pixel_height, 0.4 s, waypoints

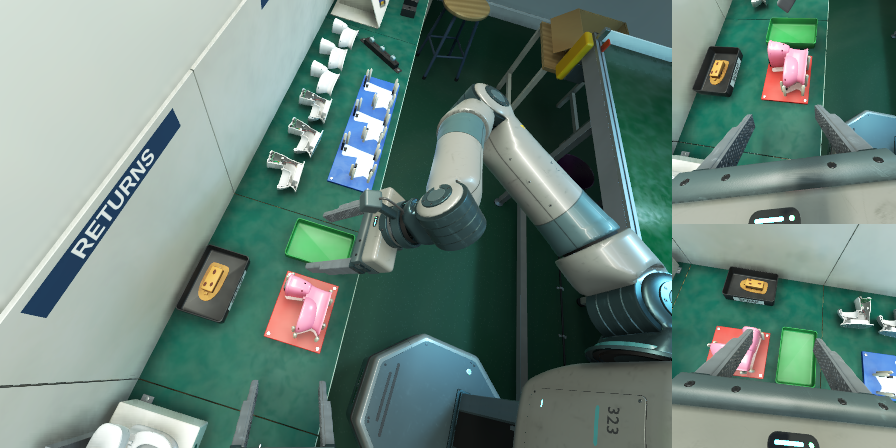R 43 539 222, -57 80 16, 27 0 96, 100. L -6 578 -33, 1 79 62, 100 0 -2, 100. Base. Camera 699, 11 90 43, 99 -13 0

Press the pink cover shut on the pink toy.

R326219182500500500500 L287390120500500500500 B500500500
